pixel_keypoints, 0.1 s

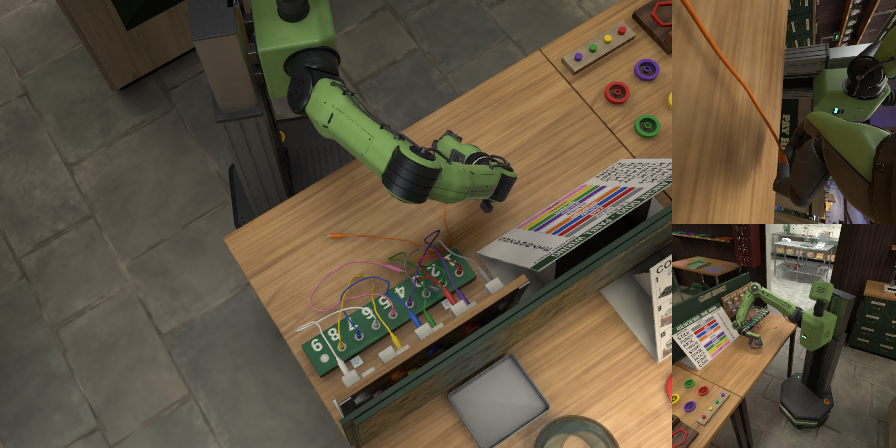R 279 -193 1830, 21 -47 86, -96 -25 10, 1, tips 18 34 106, 18 57 108, 7 43 65, -10 41 57. Base. Camera 2512, -6 -36 -93

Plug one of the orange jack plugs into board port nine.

R612396492622368492616366492t500507496i502492495m500500499r500500499 B500500500
